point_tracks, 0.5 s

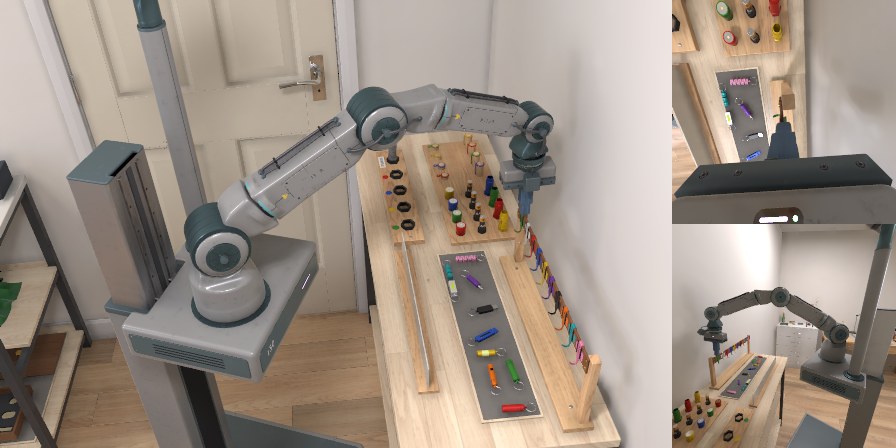R 424 -36 1630, 10 77 62, 99 -12 -1, 0. Base. Camera 1218, -7 -78 -62
0: (527.0, 162.7, 1.555)
1: (519.2, 207.3, 1.630)
2: (528.1, 206.3, 1.630)
base: (0.000, 0.000, 0.000)

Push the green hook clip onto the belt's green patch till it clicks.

0: (521.1, 151.7, 1.542)
1: (509.0, 198.2, 1.615)
2: (524.3, 195.7, 1.618)
